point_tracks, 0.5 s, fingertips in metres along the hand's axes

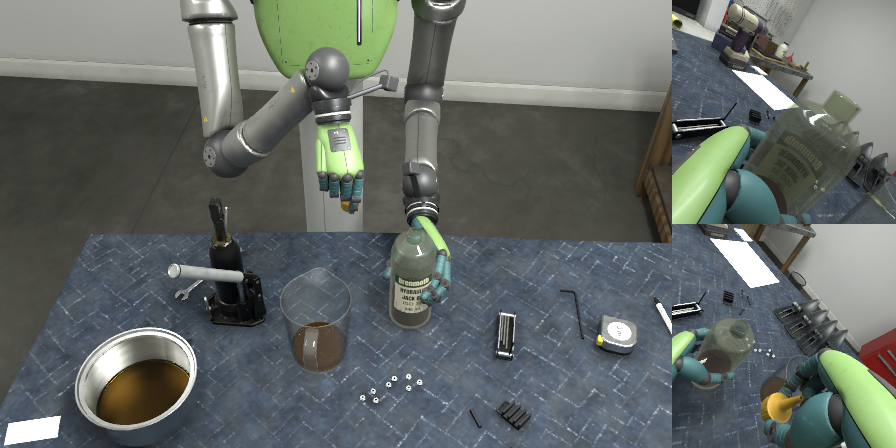R 23 -43 1166, 1 72 69, 19 68 -71, 14, tips 17 27 124, 16 68 125, 6 45 63, -10 43 56, -22 42 51. L 127 106 1205, -59 77 -27, -76 -40 51, 65, tips 18 -9 124, 20 -91 126, 5 -88 125, -12 -92 121, -27 -91 109. Camera 1006, -2 -73 -69
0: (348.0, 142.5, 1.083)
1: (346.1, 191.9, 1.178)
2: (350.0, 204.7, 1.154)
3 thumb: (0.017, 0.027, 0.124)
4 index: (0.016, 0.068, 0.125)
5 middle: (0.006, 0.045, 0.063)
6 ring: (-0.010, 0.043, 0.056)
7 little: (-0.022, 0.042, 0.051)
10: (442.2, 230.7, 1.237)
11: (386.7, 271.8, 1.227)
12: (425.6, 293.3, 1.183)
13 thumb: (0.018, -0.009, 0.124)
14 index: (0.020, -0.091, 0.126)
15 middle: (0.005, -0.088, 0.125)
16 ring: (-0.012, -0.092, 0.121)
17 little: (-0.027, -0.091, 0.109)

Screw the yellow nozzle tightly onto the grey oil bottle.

0: (396.5, 147.0, 1.032)
1: (389.9, 201.4, 1.121)
2: (396.6, 208.4, 1.109)
3 thumb: (0.020, 0.058, 0.111)
4 index: (0.021, 0.035, 0.111)
6 ring: (-0.011, 0.043, 0.056)
7 little: (-0.022, 0.042, 0.050)
10: (442.0, 231.3, 1.238)
11: (389.7, 274.2, 1.224)
12: (421.9, 291.9, 1.188)
13 thumb: (0.015, -0.047, 0.116)
14 index: (0.020, -0.079, 0.128)
15 middle: (0.004, -0.074, 0.123)
16 ring: (-0.012, -0.087, 0.122)
17 little: (-0.028, -0.089, 0.110)
